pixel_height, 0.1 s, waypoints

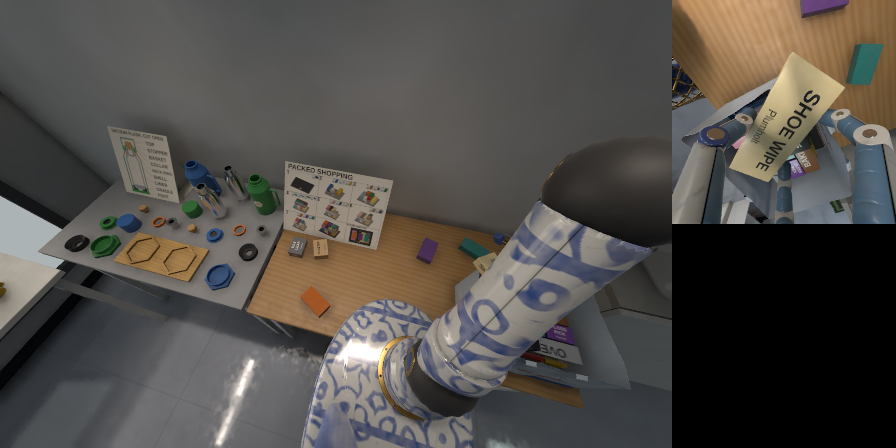R 481 602 230, 2 100 0, 95 -1 33, 81, tips 0 -44 153, 42 26 147, -44 26 148. Base. Camera 848, 0 83 57, 100 0 0

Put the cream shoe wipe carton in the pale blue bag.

R526287246500519499486t500506499i497496500m501498500 B500500500
